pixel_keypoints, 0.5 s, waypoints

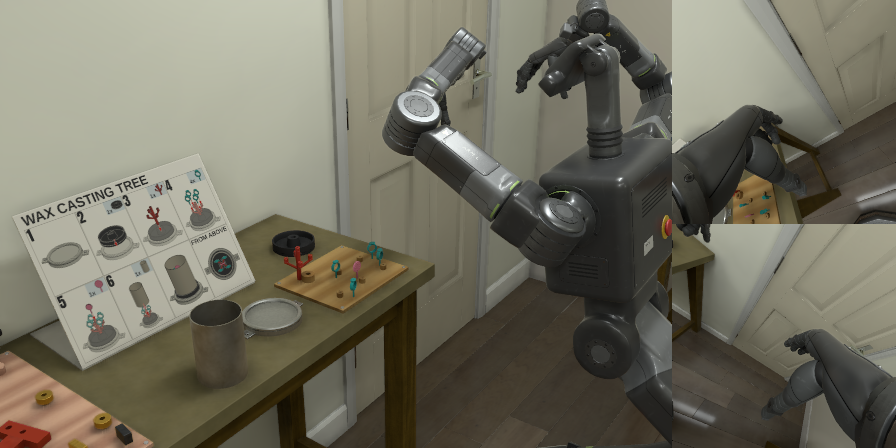R 512 -331 1919, 4 91 41, -78 -23 58, 96, tips 15 -12 123, 21 106 124, 4 106 125, -13 107 122, -28 104 102. L 212 -230 1817, 4 91 41, 78 23 -58, 82, tips 15 12 123, 18 -105 124, 4 -65 114, -15 -72 118, -27 -83 109. Base. Camera 787, -4 -91 -41

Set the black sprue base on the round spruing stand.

R707228500725305500682296500 L589278500605358501572348498i497500500m502521461r506531449l506544451 B500500500
